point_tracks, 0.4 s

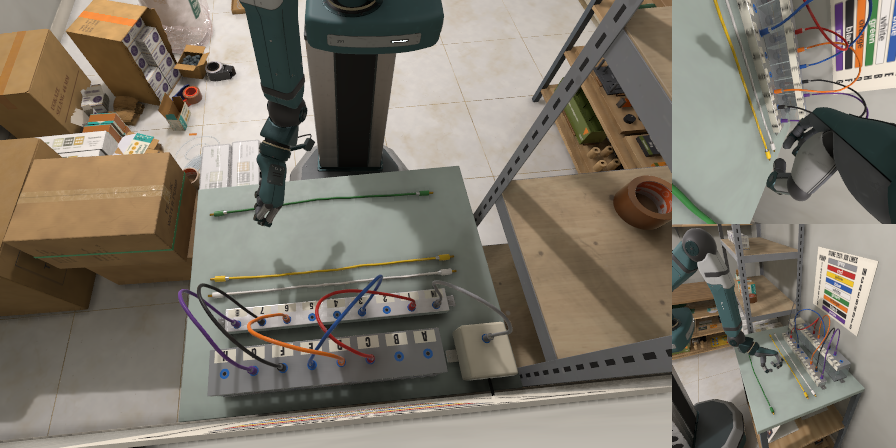R -175 -24 821, -54 52 66, 18 84 -51, 10, tips 18 29 106, 18 65 108, 7 44 74. Base. Camera 827, -3 -44 -90
0: (280.1, 180.0, 0.742)
1: (256.0, 206.8, 0.829)
2: (257.0, 217.9, 0.813)
3: (0.018, 0.029, 0.106)
4: (0.018, 0.065, 0.108)
5: (0.007, 0.044, 0.074)
base: (0.000, 0.000, 0.000)

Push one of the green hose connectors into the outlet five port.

0: (227.4, 171.3, 0.744)
1: (223.6, 192.3, 0.853)
2: (219.2, 203.1, 0.839)
